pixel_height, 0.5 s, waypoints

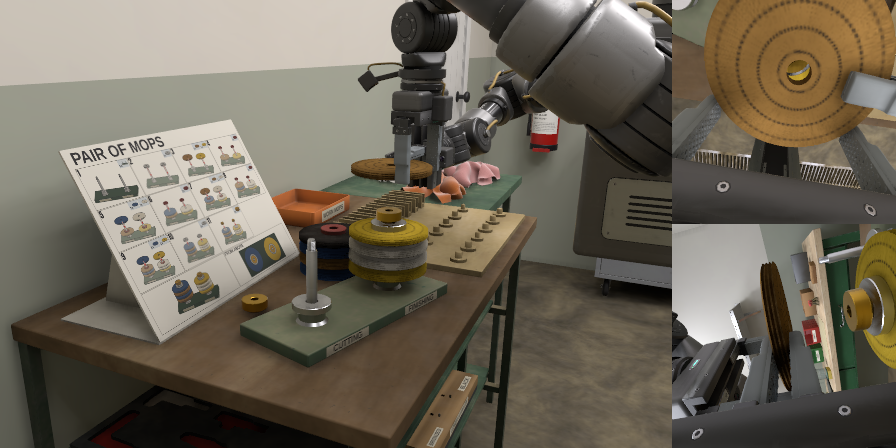R 112 186 986, -51 0 -86, 0 100 0, 11. L 128 183 924, 0 100 0, 51 0 86, 106. Camera 405, 0 28 96, 100 0 0

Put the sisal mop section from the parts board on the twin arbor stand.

R403163219500500500521 L418168223500500500490
